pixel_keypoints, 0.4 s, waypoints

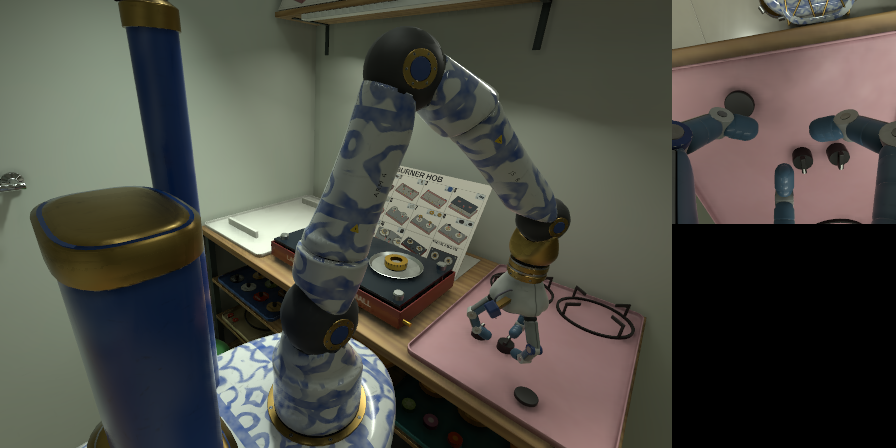R 314 223 634, -4 92 39, -12 -39 91, 47, tips 0 -32 133, 27 16 132, -27 16 133. Base. Camera 527, 4 -92 -38

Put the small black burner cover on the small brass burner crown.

R710649450704753454681710451t500500500i501500500m500500500 B500500500
